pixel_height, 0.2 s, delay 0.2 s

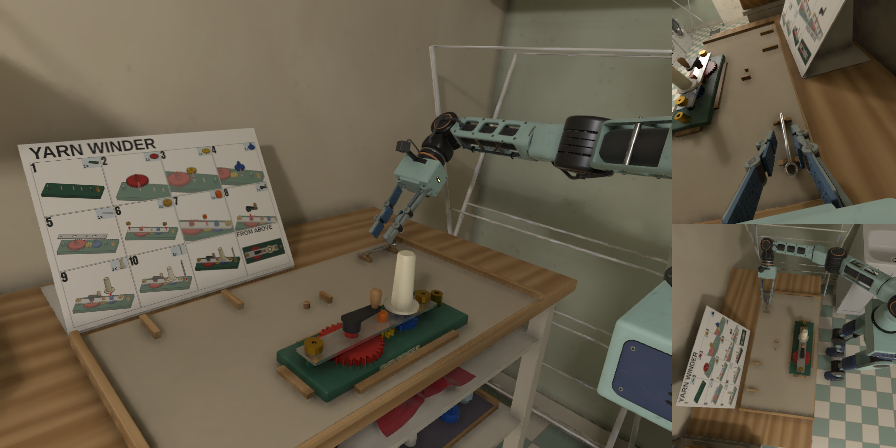R 121 350 948, -52 71 -48, -67 0 74, 28. Base. Camera 416, 2 34 94, 100 -4 0

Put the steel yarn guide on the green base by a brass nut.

R381239044500500500494 B500500500
